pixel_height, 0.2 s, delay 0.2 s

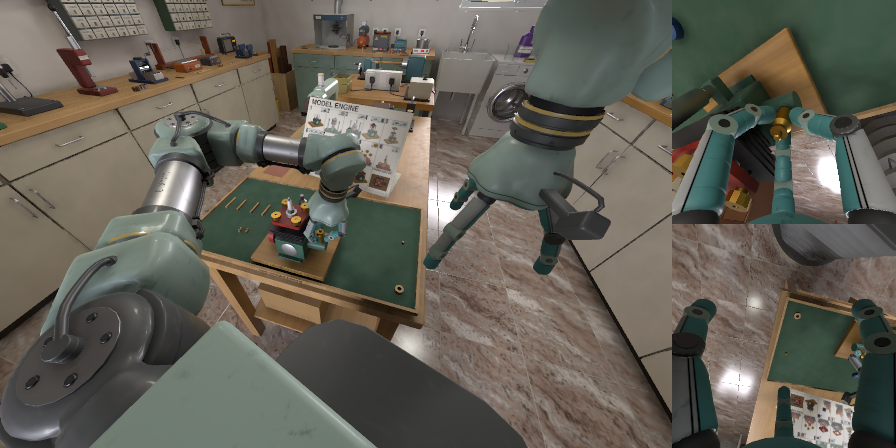R 200 242 215, 0 100 0, -84 0 55, 142, tips 0 -82 147, 71 41 147, -71 41 147. L -38 431 398, -20 98 10, 93 22 -29, 17, tips 0 15 146, 15 -9 146, -14 -9 146. Base. Head 33 44. Camera 534, 0 70 71, 100 0 0

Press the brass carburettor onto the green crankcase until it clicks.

R474238292 L321234103500500500493t500499499i498502499m503502499 B500500500
